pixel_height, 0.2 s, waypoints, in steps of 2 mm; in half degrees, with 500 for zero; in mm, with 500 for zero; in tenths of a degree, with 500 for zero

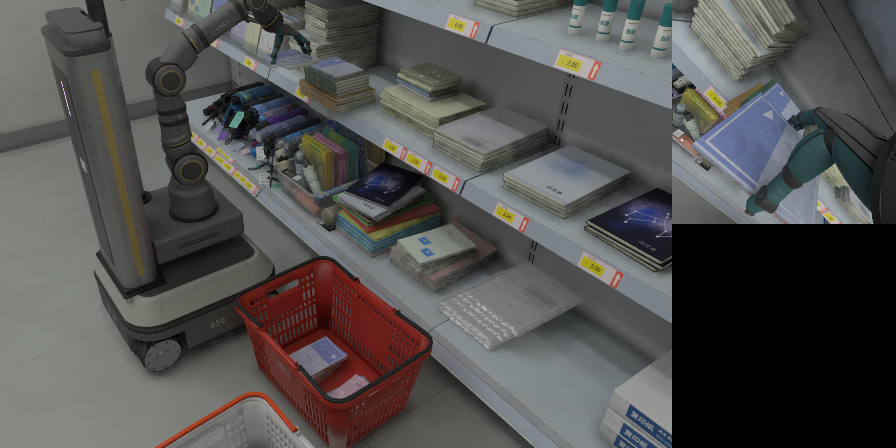R -133 608 1768, 6 100 -4, 82 -3 57, 81, tips 13 -18 99, 18 95 101, 4 95 103. Base. Camera 1378, 0 56 83, 100 0 0

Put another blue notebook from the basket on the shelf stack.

R290057386500500500500t500525506i499481505m500491501 B519503500
